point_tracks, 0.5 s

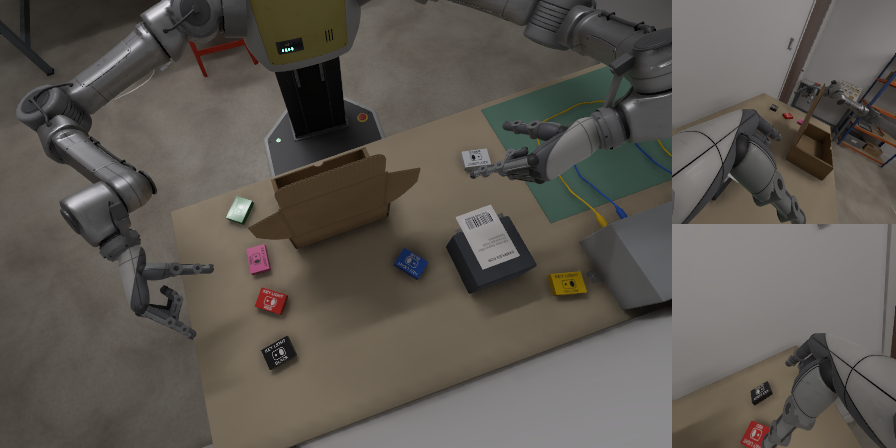R -249 139 653, 85 31 42, -18 93 -31, 72, tips 9 -10 133, 17 108 136, 7 47 80, -11 43 71. L 278 -133 641, -62 -21 76, 55 -80 23, 73, tips 9 10 133, 17 -111 135, 6 -47 80, -10 -43 71. Base. Camera 765, -9 -35 -93
0: (123.1, 284.4, 0.603)
1: (204.0, 275.4, 0.667)
2: (188.5, 326.2, 0.639)
3: (0.009, -0.010, 0.133)
4: (0.017, 0.108, 0.136)
5: (0.007, 0.047, 0.080)
6: (-0.011, 0.043, 0.071)
10: (567.9, 151.4, 0.551)
11: (504.3, 127.9, 0.652)
12: (480.7, 167.6, 0.630)
13: (0.009, 0.010, 0.133)
14: (0.017, -0.111, 0.135)
15: (0.006, -0.047, 0.080)
16: (-0.010, -0.043, 0.071)
base: (0.000, 0.000, 0.000)

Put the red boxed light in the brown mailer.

0: (152.0, 281.6, 0.622)
1: (225.8, 277.6, 0.689)
2: (214.5, 317.4, 0.666)
3: (0.011, 0.005, 0.134)
4: (0.016, 0.098, 0.136)
6: (-0.011, 0.043, 0.072)
10: (550.3, 175.7, 0.561)
11: (488.1, 152.7, 0.660)
12: (469.1, 184.6, 0.643)
13: (0.011, -0.004, 0.134)
14: (0.016, -0.098, 0.136)
